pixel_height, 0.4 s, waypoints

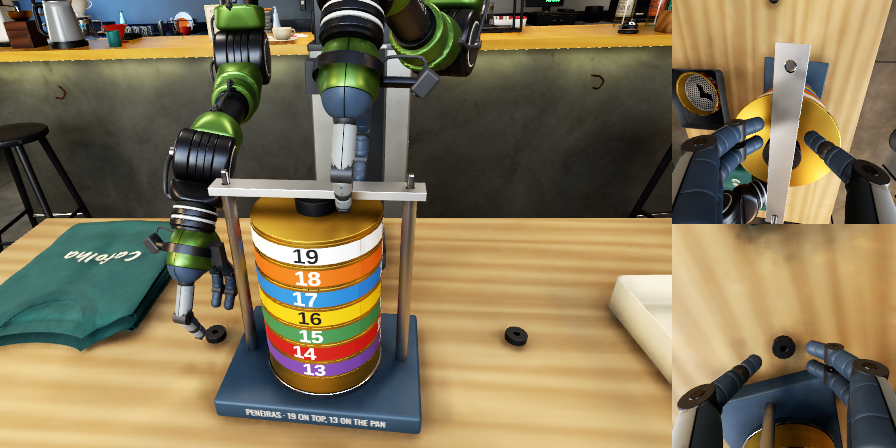R -203 433 513, 2 100 4, 30 -4 95, 48, tips 0 -33 146, 12 32 147, -12 32 146. L 6 195 445, -4 99 11, -12 10 -99, 44, tips 0 31 145, 12 -29 146, -12 -30 147. Base. Camera 485, -1 48 88, 100 3 0

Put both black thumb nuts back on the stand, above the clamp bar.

R210313052500500500501t500500500i500500500m500500500 L387149330497485499504t500502501i500498501m500498500 B500500500
